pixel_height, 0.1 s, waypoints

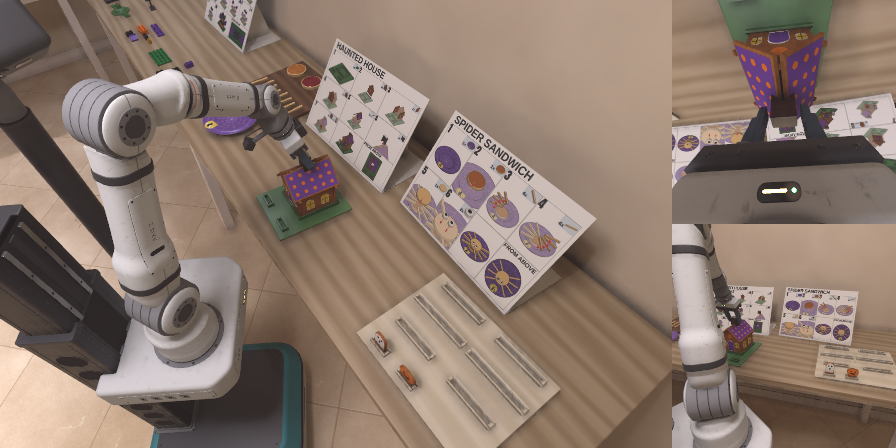R -122 749 822, 32 93 17, -47 0 88, 46. Base. Camera 912, -4 78 62, 100 5 0

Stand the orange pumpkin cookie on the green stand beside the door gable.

R303157167500500500500 B500500500
